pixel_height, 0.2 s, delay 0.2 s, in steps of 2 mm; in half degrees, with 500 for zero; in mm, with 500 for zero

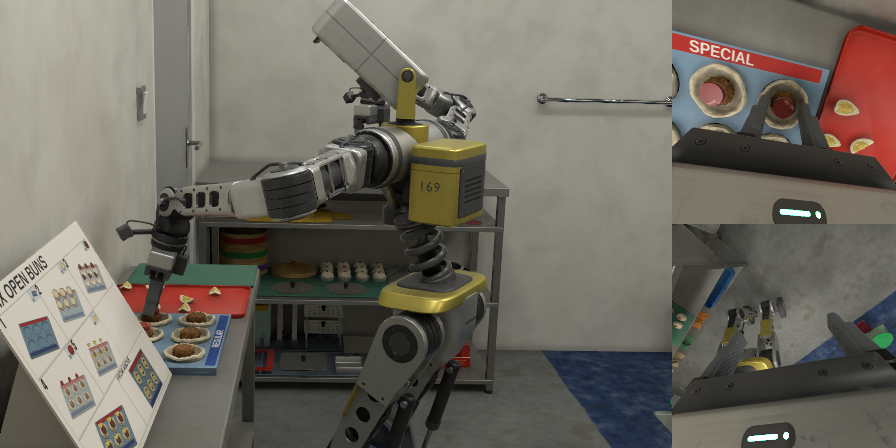R 98 294 2269, 0 100 0, 52 0 85, 110. L -343 521 1621, -26 97 -1, -3 0 100, 40. Camera 1429, 1 21 98, 100 -3 0

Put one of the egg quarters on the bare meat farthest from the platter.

L151291465500501497500
